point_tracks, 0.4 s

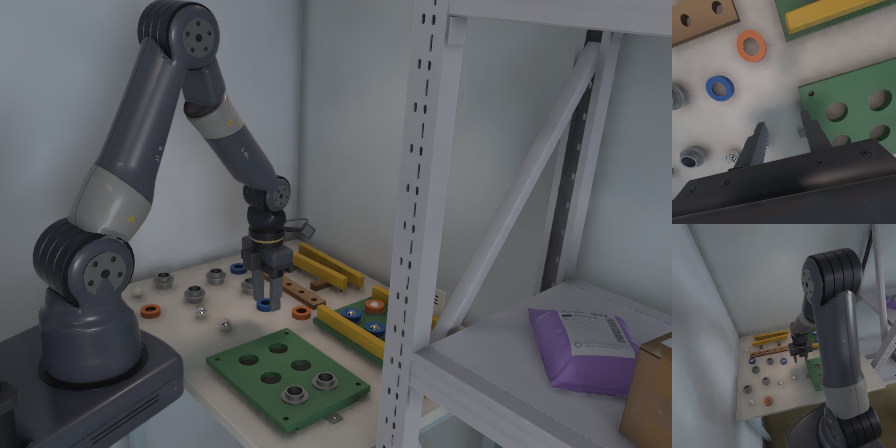R -137 148 1275, -4 93 35, 65 29 -70, 46. Base. Camera 1481, 5 -93 -36
0: (265.9, 241.9, 1.233)
1: (256.3, 291.9, 1.299)
2: (275.4, 304.5, 1.252)
base: (0.000, 0.000, 0.000)

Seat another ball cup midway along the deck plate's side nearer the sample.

0: (256.2, 223.1, 1.325)
1: (247.6, 270.4, 1.391)
2: (265.2, 281.5, 1.345)
